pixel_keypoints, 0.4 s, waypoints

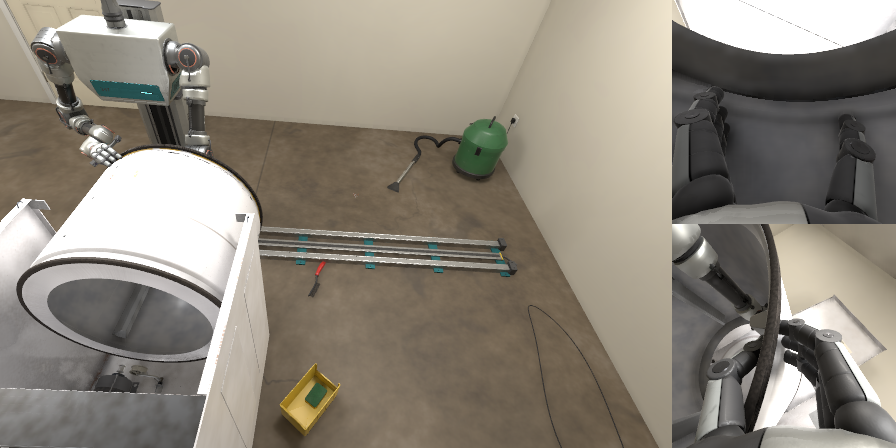R -827 -234 1289, 75 33 -58, -35 -55 -76, 9, tips 0 -22 146, 23 -6 140, 0 4 144, -23 3 144. L -536 91 998, 2 44 -90, 94 29 16, 126, tips 0 75 145, 23 -74 147, 0 -74 147, -23 -75 146. Base. Camera 1725, 8 -69 -72

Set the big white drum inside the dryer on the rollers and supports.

R269393497284404496280399503t500538480i500498499m500486493r500487493 L342505505355541506302524503t500500500r500478488 B500510470
